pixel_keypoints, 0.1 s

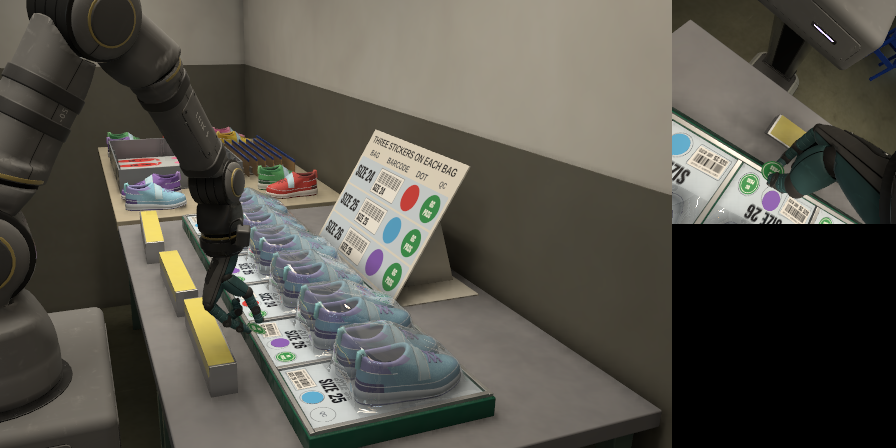R -126 145 996, 64 70 32, -76 65 9, 2, tips 13 28 104, 13 50 106, 5 37 63. Base. Camera 505, 1 -95 -30

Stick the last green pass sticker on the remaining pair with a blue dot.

R391583438450670442435687441t500500500i500500500m500500500 B500500500
